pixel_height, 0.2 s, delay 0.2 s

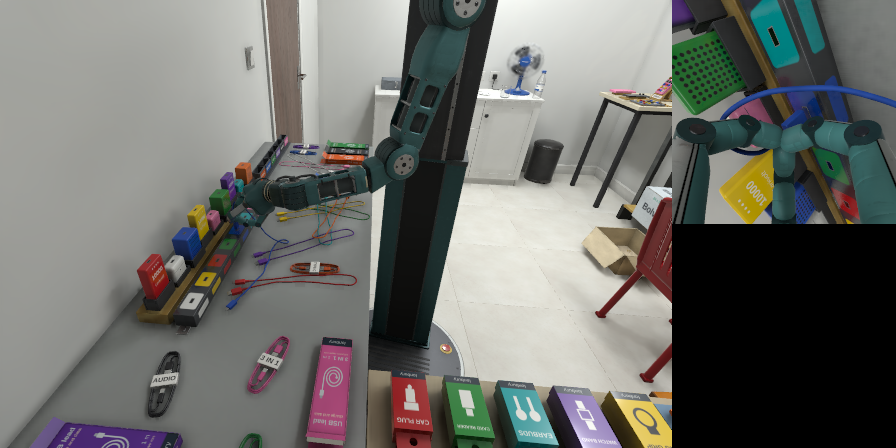R -275 512 843, -71 69 13, 28 45 -85, 0, tips 0 -10 137, 5 3 135, -9 5 137. Base. Camera 580, 1 53 85, 100 -1 0

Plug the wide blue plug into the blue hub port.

R236222055500500499524t500524478i474485468m528484467
